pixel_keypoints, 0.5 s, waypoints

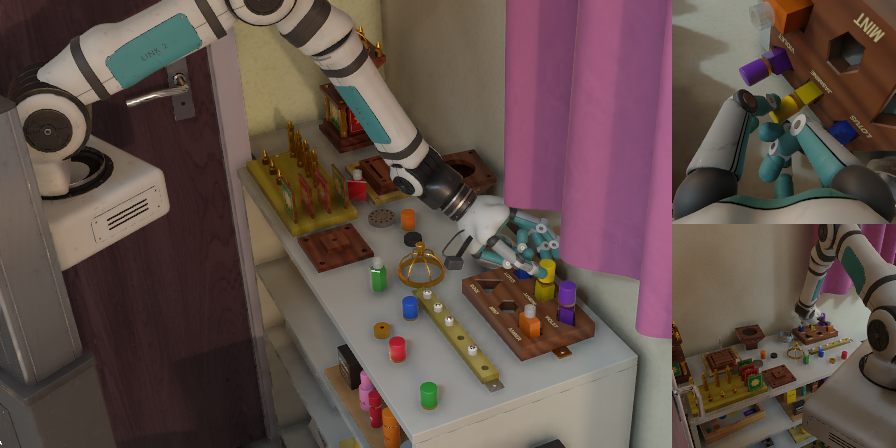R 326 67 1714, 79 62 3, 23 -33 92, 20, tips 0 -20 148, -22 7 87, -9 -14 111, -10 15 147, -39 -13 146. Base. Camera 1115, -8 -83 -55

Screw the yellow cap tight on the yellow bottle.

R658469515699561508704556495t500513493i501499506m498498493r502485494l500500500 B500500500
